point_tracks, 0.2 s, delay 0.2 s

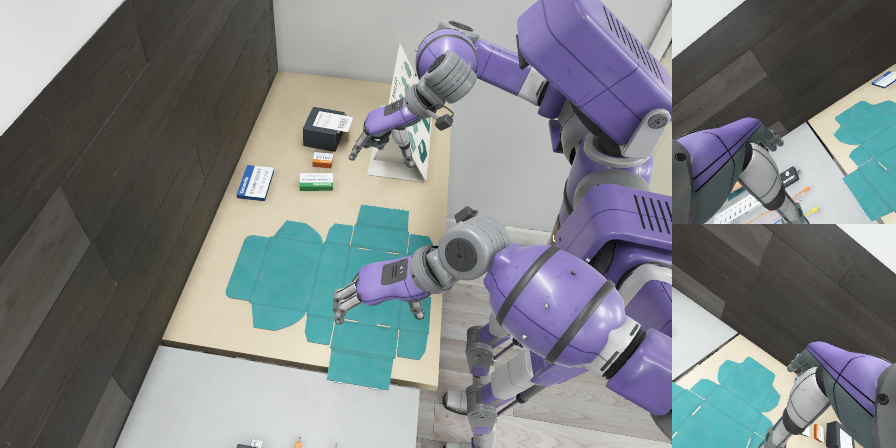R 91 -131 1071, -2 65 76, -99 -13 9, 72, tips 15 -12 123, 15 105 124, 6 44 75, -10 40 66. L 69 131 818, 0 64 77, 99 11 -9, 96, tips 15 12 123, 21 -106 124, 4 -106 125, -13 -107 122. Base. Camera 1147, 1 -65 -76
0: (385.2, 109.8, 0.980)
1: (402.7, 160.9, 1.067)
2: (357.6, 155.4, 1.075)
3: (0.015, -0.012, 0.123)
4: (0.015, 0.105, 0.124)
5: (0.006, 0.044, 0.075)
6: (-0.010, 0.040, 0.066)
10: (385.0, 262.2, 0.726)
11: (417.4, 312.1, 0.812)
12: (342.5, 303.0, 0.823)
13: (0.015, 0.012, 0.123)
14: (0.021, -0.106, 0.124)
15: (0.004, -0.106, 0.125)
16: (-0.013, -0.107, 0.122)
base: (0.000, 0.000, 0.000)

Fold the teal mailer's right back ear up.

0: (385.3, 109.9, 0.980)
1: (402.7, 161.0, 1.067)
2: (357.5, 155.5, 1.075)
4: (0.015, 0.106, 0.124)
10: (368.8, 317.2, 0.748)
11: (407.5, 351.4, 0.839)
12: (334.8, 347.9, 0.852)
